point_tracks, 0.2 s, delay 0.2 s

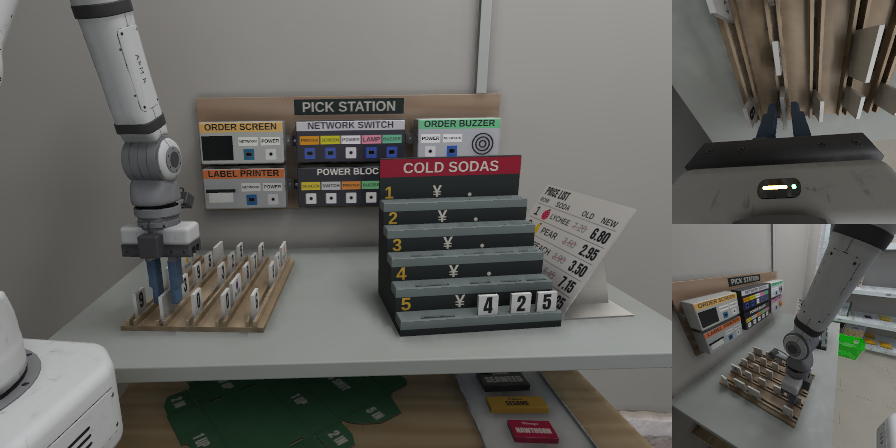R -278 118 741, 2 97 24, 100 0 -8, 19. Camera 337, -1 -97 -24
0: (158.7, 223.7, 0.713)
1: (155.3, 293.9, 0.743)
2: (178.2, 294.3, 0.740)

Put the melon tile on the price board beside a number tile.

0: (158.7, 224.6, 0.712)
1: (160.9, 294.9, 0.742)
2: (172.7, 295.0, 0.740)
